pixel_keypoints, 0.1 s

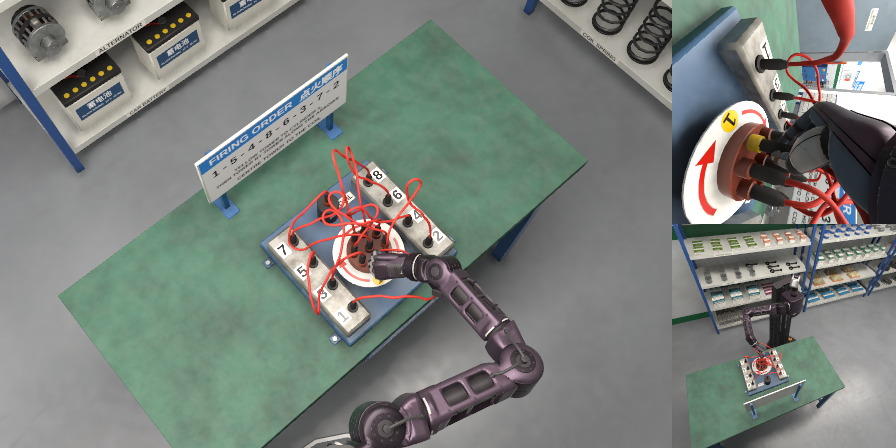R 99 83 1708, -26 -35 90, -93 33 -15, 1, tips 13 32 104, 13 53 106, 6 38 52, -9 36 47, -18 35 43. Base. Camera 1744, 1 -38 -93

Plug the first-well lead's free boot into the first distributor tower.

R556582498543548498537552499t503522490i505475490m500500500r500500500l500500500 B500500500
